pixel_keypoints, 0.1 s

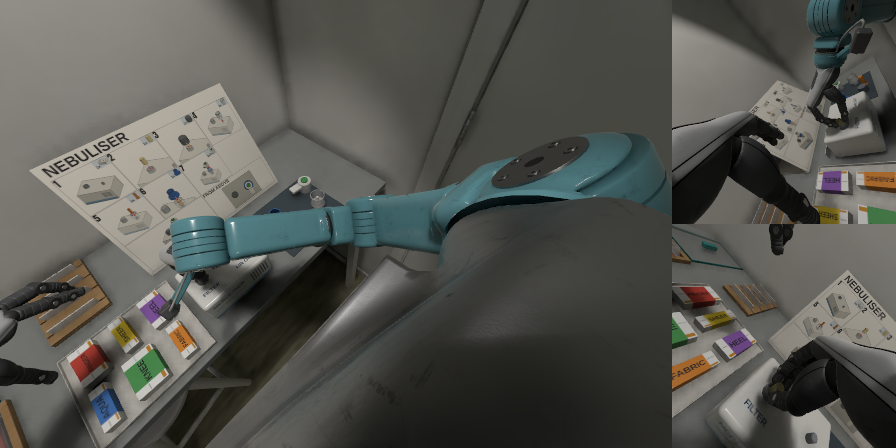R -285 105 528, -2 57 82, -87 -42 27, 9, tips 15 35 125, 23 59 126, 7 59 125. L -405 160 375, 1 26 97, -3 97 -26, 96, tips 15 12 123, 21 -106 124, 4 -106 125. Base. Camera 596, 0 -57 -82

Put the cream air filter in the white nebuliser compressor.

R332531500369580498356568502t500499500i500501500m500500500 L120688500
